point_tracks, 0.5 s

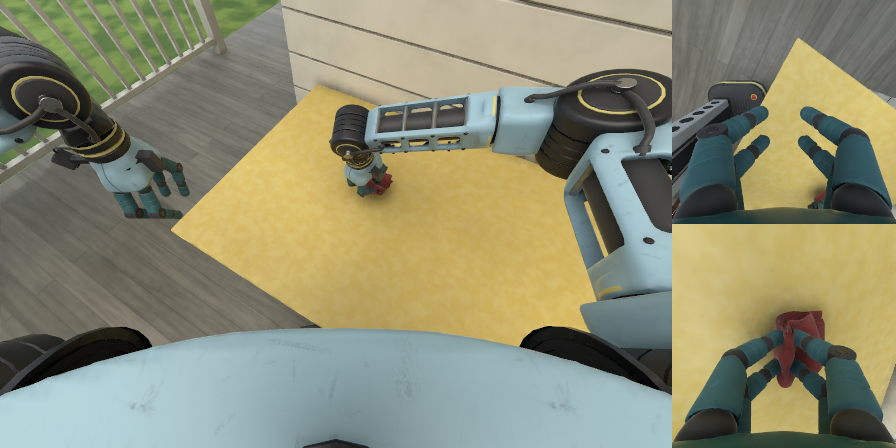R 83 -109 620, 25 21 94, 65 -76 -1, 4, tips 19 -6 132, 19 14 133, -19 12 132, -19 -10 131. L -308 -41 444, 0 46 89, 0 -89 46, 32, tips 18 25 131, 19 -24 131, -19 -24 131, -19 24 131. Base. Head 0 62. Camera 1344, 0 -47 -88
0: (360.0, 159.3, 0.506)
1: (364.2, 184.2, 0.620)
2: (370.2, 177.3, 0.619)
3: (0.019, -0.006, 0.132)
4: (0.019, 0.014, 0.133)
5: (-0.019, 0.012, 0.132)
6: (-0.019, -0.010, 0.131)
10: (116.0, 154.1, 0.338)
11: (172.7, 189.1, 0.457)
12: (163.7, 213.1, 0.432)
13: (0.018, 0.025, 0.131)
14: (0.019, -0.024, 0.131)
15: (-0.019, -0.024, 0.131)
16: (-0.019, 0.024, 0.131)
base: (0.000, 0.000, 0.000)
head: (-0.001, 1.082)

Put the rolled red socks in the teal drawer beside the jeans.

0: (358.0, 167.1, 0.486)
1: (359.5, 194.1, 0.599)
2: (364.5, 188.0, 0.601)
3: (0.019, 0.007, 0.125)
4: (0.019, -0.008, 0.123)
5: (-0.019, -0.008, 0.122)
6: (-0.019, 0.007, 0.123)
10: (116.0, 154.1, 0.338)
11: (172.8, 189.0, 0.457)
12: (163.7, 213.2, 0.432)
13: (0.018, 0.024, 0.132)
15: (-0.019, -0.025, 0.131)
16: (-0.019, 0.024, 0.132)
